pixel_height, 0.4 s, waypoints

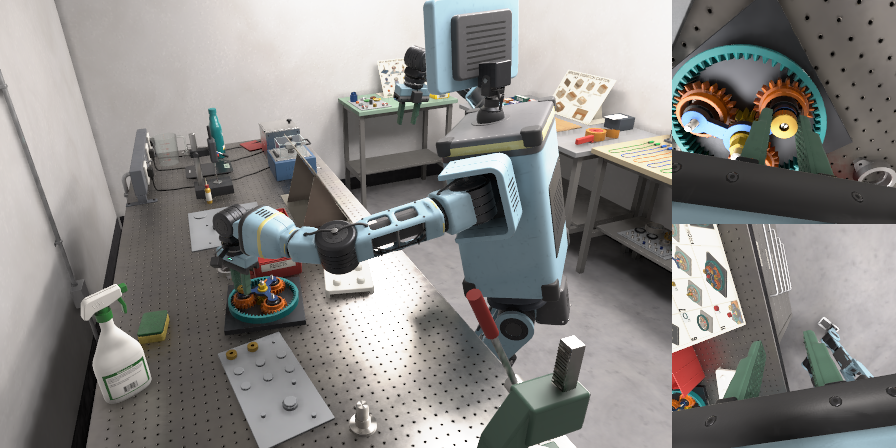R 218 468 1652, -16 98 10, 94 12 32, 41. L -297 761 1115, 0 100 0, -80 0 60, 26. Base. Camera 833, -2 46 89, 100 5 0

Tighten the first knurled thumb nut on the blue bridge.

R406120365 L242287074500475500515 B500500500
